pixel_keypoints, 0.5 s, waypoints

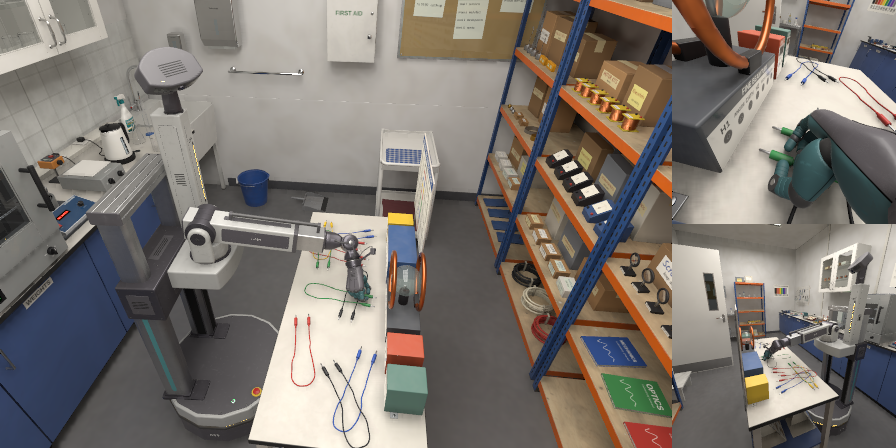R 128 294 1554, 46 77 45, -25 60 -76, 2, tips 18 33 103, 18 63 104, 6 36 85, -9 31 77, -18 32 69. Base. Camera 1152, 1 -81 -59

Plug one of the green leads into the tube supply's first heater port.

R518579505531610502530613508t500502502i501496500m500500501r500500501l500500502
